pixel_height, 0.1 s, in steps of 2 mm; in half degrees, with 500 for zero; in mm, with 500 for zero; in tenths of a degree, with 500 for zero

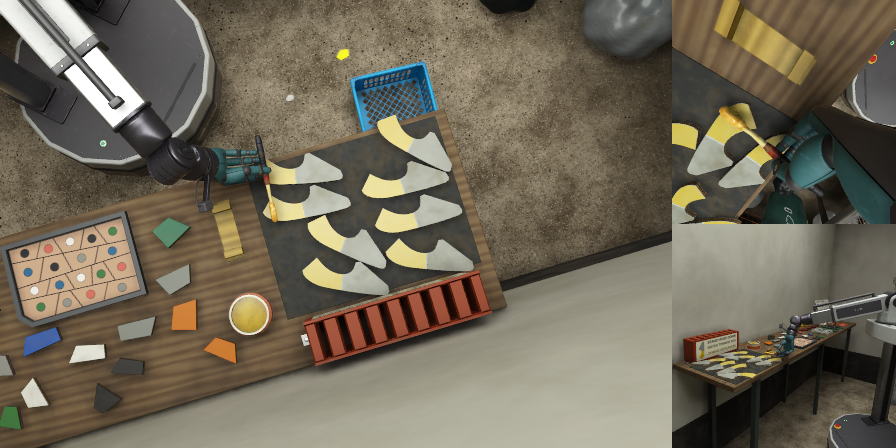R -158 1296 226, 91 38 15, -38 92 -2, 6, tips 15 37 122, 21 60 122, 5 56 123, -12 56 119, -28 56 107. Base. Camera 2144, 0 100 9, 100 0 0

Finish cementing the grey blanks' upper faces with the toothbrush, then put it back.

R250168431500500500495t500514495i500496499m500490495r500500500l500500500
